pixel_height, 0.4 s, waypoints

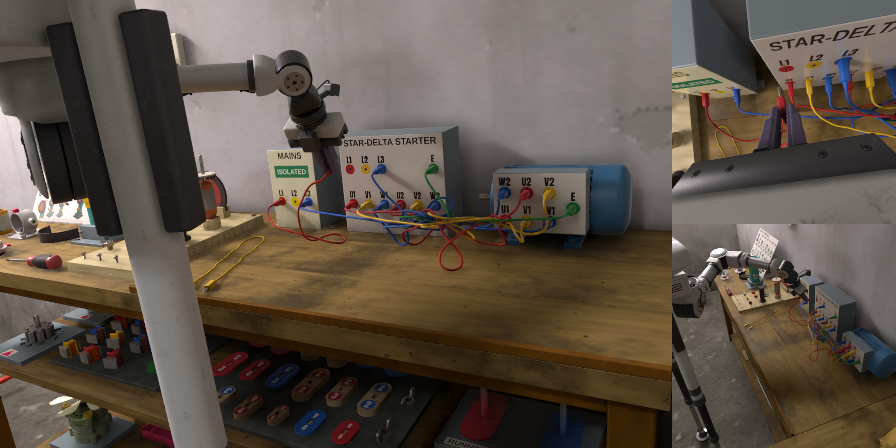R -31 185 1128, 21 86 46, 91 1 -42, 10. Base. Camera 343, -3 26 96, 99 11 0

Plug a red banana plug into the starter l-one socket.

R331172146501512500491 B500500500
